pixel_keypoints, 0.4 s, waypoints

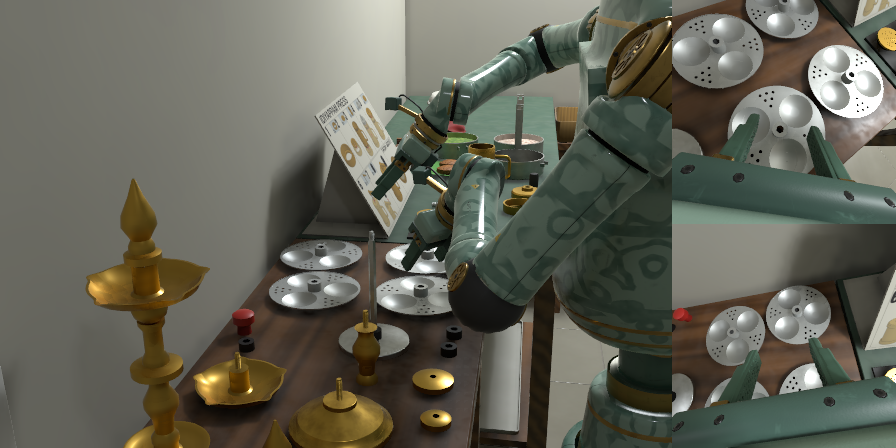R 85 -70 1481, -61 71 35, 16 -33 93, 60. L 152 58 1353, -29 58 76, 85 -20 49, 60. Base. Camera 593, -4 -94 -33

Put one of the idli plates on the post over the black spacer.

R585373500542454500546435500 L612511513598564509569578514 B500500500
